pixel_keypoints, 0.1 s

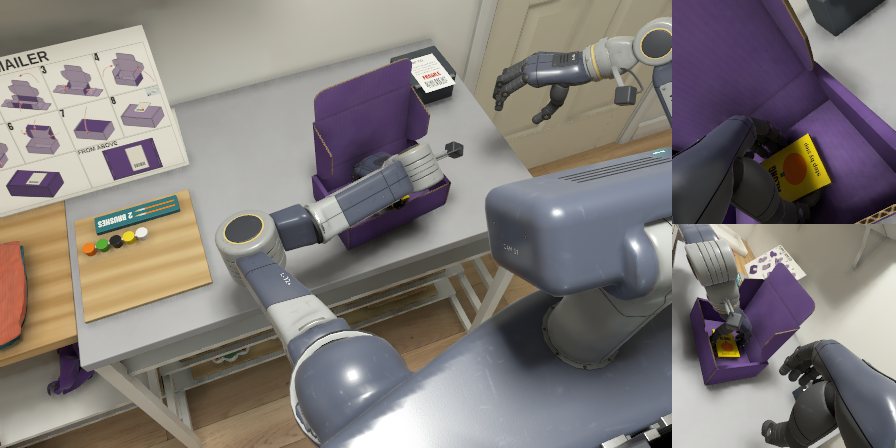R 334 -207 970, -23 48 85, -93 -36 -4, 58, tips 15 10 124, 21 83 125, 4 83 125, -12 84 122, -27 86 109. L 98 -66 1110, 2 55 83, 47 73 -49, 74, tips 15 -3 125, 21 -92 125, 4 -92 125, -13 -92 121, -28 -92 108. Base. Camera 1715, -2 -56 -83

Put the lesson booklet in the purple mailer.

R719257500699340500663318500i500499500m500500500r500500500l500500500 L549394500559477498534426501t500501500i500500500m500501500r500498500l501499501 B500500500
